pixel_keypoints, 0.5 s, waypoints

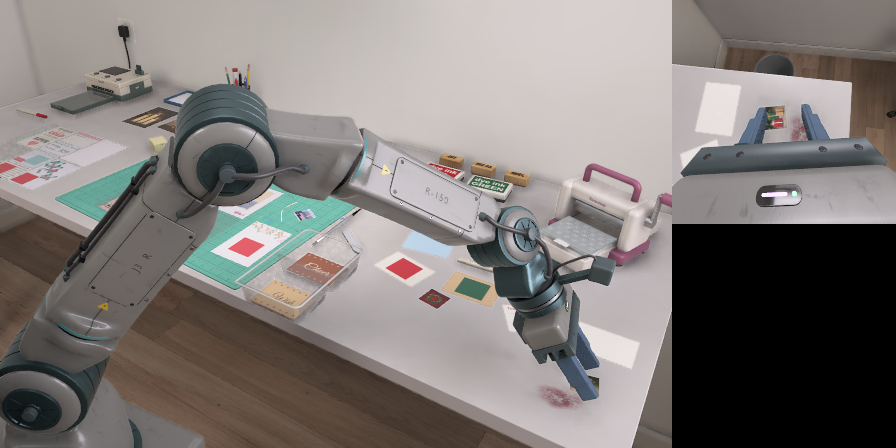R 326 195 783, 55 80 22, -37 48 -80, 48. Camera 602, 1 -86 -52

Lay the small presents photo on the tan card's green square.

R706617507750699505748748510
